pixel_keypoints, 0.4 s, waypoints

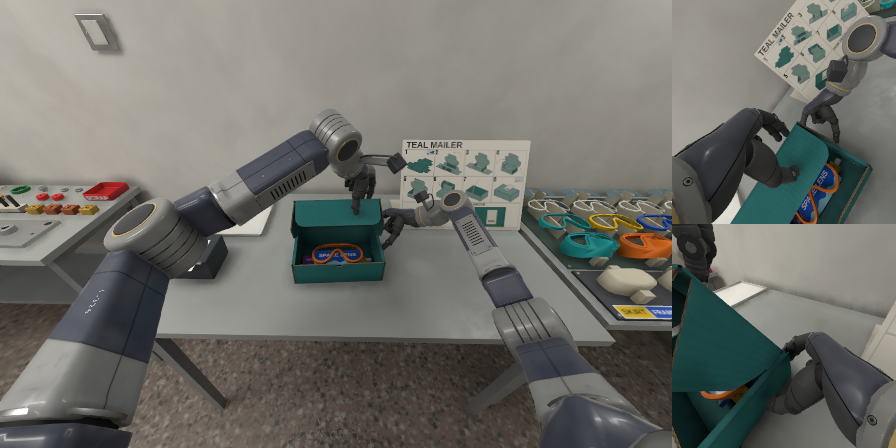R 128 39 732, -62 74 27, -38 -58 72, 70, tips 15 4 125, 24 89 126, 7 89 125, -10 40 66, -22 39 59. L 64 -54 596, 2 74 68, -43 62 -66, 48, tips 15 -15 124, 24 -78 125, 6 -78 125, -10 -40 66, -22 -39 59. Base. Head -2 38. Camera 539, 0 -78 -62

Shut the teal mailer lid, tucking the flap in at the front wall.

R567473501547529505534505496t500500500i500500500m500500500r500500500l500500500 L526430460518499500529467489t501500499r500500500l500500500 B500500500
